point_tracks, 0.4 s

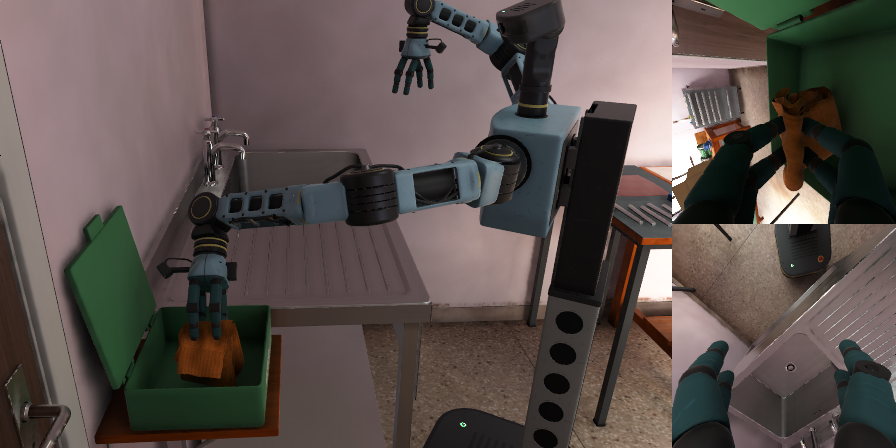R 222 -393 1598, -2 92 39, -64 29 -71, 112, tips 19 -66 131, 19 66 131, -19 66 131, -19 -66 131. L -223 184 955, 4 92 -39, -4 39 92, 8, tips 18 22 129, 19 -2 131, -19 1 130, -19 24 130. Base. Camera 683, 1 -92 -40
0: (415.6, 41.7, 1.551)
1: (424.6, 82.9, 1.645)
2: (399.8, 88.4, 1.551)
3: (0.019, -0.066, 0.131)
4: (0.019, 0.066, 0.131)
5: (-0.019, 0.066, 0.131)
6: (-0.019, -0.066, 0.131)
10: (208.5, 264.1, 1.002)
11: (206.3, 332.4, 0.968)
12: (203.4, 328.9, 0.943)
13: (0.018, 0.022, 0.129)
14: (0.019, -0.002, 0.131)
15: (-0.019, 0.001, 0.130)
16: (-0.019, 0.024, 0.130)
base: (0.000, 0.000, 0.000)

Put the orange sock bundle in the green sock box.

0: (415.6, 41.7, 1.551)
1: (424.6, 83.0, 1.645)
2: (399.8, 88.4, 1.551)
10: (213.1, 288.6, 1.040)
11: (209.5, 354.5, 0.998)
12: (207.6, 352.0, 0.980)
13: (0.018, 0.001, 0.122)
14: (0.019, 0.031, 0.106)
15: (-0.019, 0.030, 0.107)
16: (-0.019, -0.007, 0.117)
